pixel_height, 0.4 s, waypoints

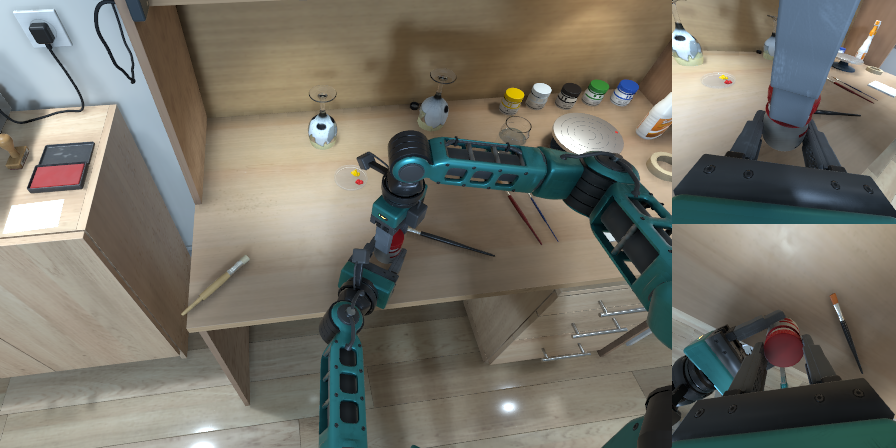R 121 658 451, 0 100 0, 64 0 77, 48. L 119 712 451, 45 26 85, 88 0 -47, 50. Camera 771, 2 81 59, 100 -2 0

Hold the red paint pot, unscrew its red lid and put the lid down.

R387230119500505500490 L386250059500500500490
